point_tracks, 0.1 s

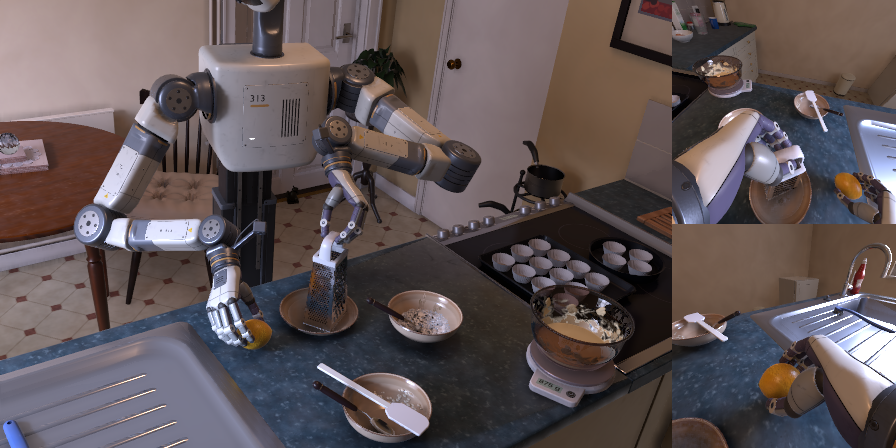R -165 213 1446, 50 86 11, -28 28 -92, 56, tips 15 8 125, 21 78 126, 4 81 125, -13 77 122, -28 77 110. L -5 22 1483, -43 90 -11, -86 -37 34, 17, tips 15 -30 124, 21 -63 125, 4 -61 125, -13 -58 122, -27 -59 109. Base. Camera 950, 8 -87 -48
0: (221.6, 278.2, 1.433)
1: (259.5, 321.8, 1.481)
2: (244.9, 337.5, 1.411)
3: (0.015, 0.008, 0.125)
4: (0.021, 0.078, 0.126)
5: (0.004, 0.081, 0.125)
6: (-0.013, 0.077, 0.122)
7: (-0.028, 0.077, 0.110)
10: (357.1, 181.6, 1.496)
11: (324.7, 230.5, 1.489)
12: (340.1, 237.2, 1.477)
13: (0.015, -0.030, 0.124)
14: (0.021, -0.063, 0.125)
15: (0.004, -0.061, 0.125)
16: (-0.013, -0.058, 0.122)
17: (-0.027, -0.059, 0.109)
base: (0.000, 0.000, 0.000)

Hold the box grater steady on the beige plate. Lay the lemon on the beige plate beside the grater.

0: (226.5, 259.4, 1.441)
1: (262.0, 306.1, 1.478)
2: (249.7, 317.0, 1.422)
3: (0.015, 0.015, 0.124)
4: (0.021, 0.076, 0.125)
5: (0.004, 0.079, 0.125)
6: (-0.013, 0.076, 0.122)
7: (-0.028, 0.076, 0.110)
10: (357.2, 181.4, 1.496)
11: (328.0, 231.6, 1.487)
12: (336.9, 235.5, 1.480)
13: (0.015, -0.036, 0.123)
14: (0.021, -0.059, 0.124)
15: (0.004, -0.060, 0.125)
16: (-0.013, -0.056, 0.121)
17: (-0.027, -0.058, 0.109)
